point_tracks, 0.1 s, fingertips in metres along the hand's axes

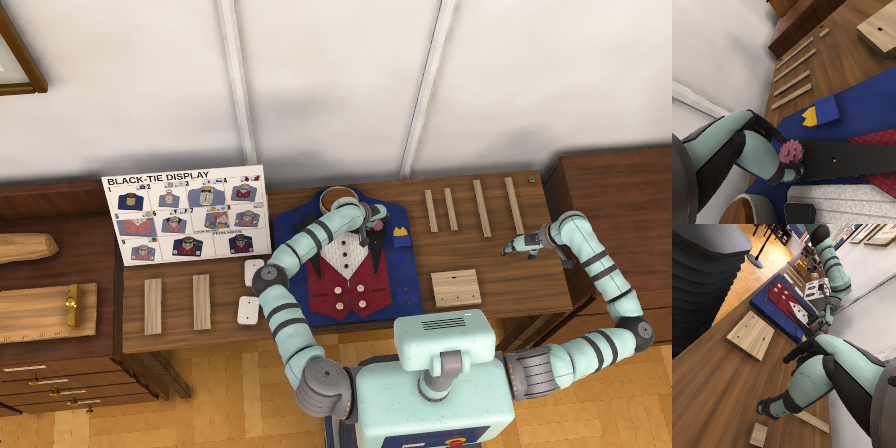R 493 86 1907, -3 41 91, -99 -10 1, 40, tips 13 3 104, 12 76 105, 6 36 63. L 118 0 2021, 2 40 92, -81 55 -22, 18, tips 13 -18 105, 13 -60 105, 6 -37 56. Base. Camera 2761, 3 -40 -91
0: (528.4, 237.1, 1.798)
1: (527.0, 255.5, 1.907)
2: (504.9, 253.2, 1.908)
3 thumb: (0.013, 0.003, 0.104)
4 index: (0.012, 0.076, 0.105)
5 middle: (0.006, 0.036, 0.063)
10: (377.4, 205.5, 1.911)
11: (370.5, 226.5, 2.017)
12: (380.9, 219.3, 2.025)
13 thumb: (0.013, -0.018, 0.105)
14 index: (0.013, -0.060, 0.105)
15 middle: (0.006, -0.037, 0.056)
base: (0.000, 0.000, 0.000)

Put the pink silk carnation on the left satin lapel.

0: (528.5, 237.1, 1.798)
1: (527.1, 255.5, 1.907)
2: (504.9, 253.2, 1.908)
5 middle: (0.006, 0.036, 0.062)
10: (377.2, 206.0, 1.916)
11: (372.4, 225.7, 2.023)
12: (378.7, 221.4, 2.028)
13 thumb: (0.013, -0.024, 0.104)
14 index: (0.014, -0.055, 0.105)
